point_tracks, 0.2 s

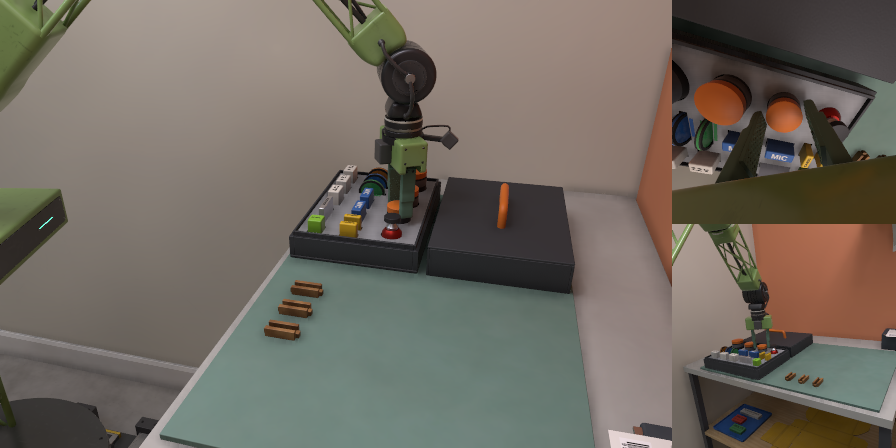R 114 -27 1049, 1 90 44, 24 43 -87, 50. Base. Camera 1332, -1 -90 -44
0: (401.5, 143.3, 0.996)
1: (392.3, 200.0, 1.080)
2: (405.6, 215.9, 1.019)
base: (0.000, 0.000, 0.000)

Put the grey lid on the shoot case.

0: (402.1, 136.1, 0.990)
1: (392.8, 193.7, 1.074)
2: (406.3, 209.3, 1.013)
